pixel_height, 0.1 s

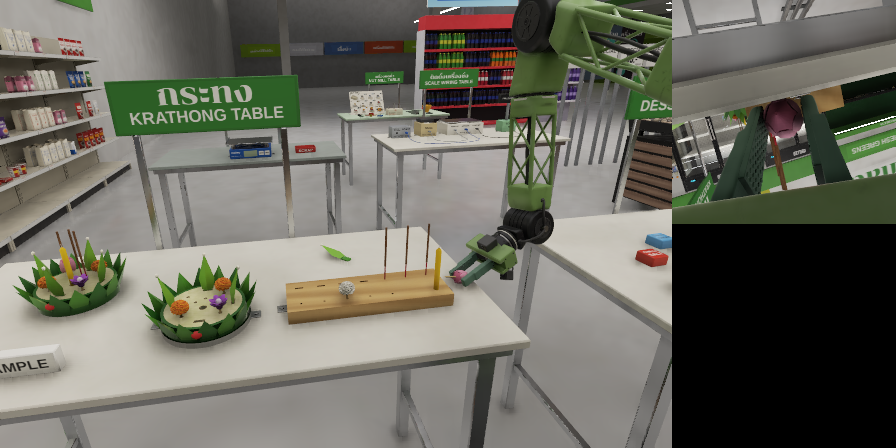R 274 478 833, -82 40 -40, 44 0 -90, 30. Base. Camera 490, -1 36 93, 100 3 0

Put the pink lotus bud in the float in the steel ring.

R456277016500500500499 B500500500
